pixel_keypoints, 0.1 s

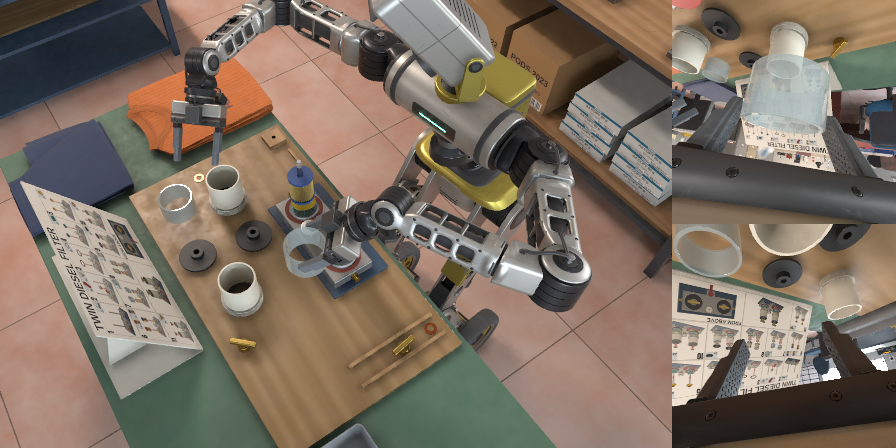R -311 -147 1387, -10 98 17, 99 12 -11, 76. L -50 42 1187, -70 33 63, -13 82 -56, 83. Base. Camera 1262, -2 -57 -82

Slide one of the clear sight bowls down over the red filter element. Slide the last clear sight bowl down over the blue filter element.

R354317500327395501374402500 L522487493472550495480487492 B500500500
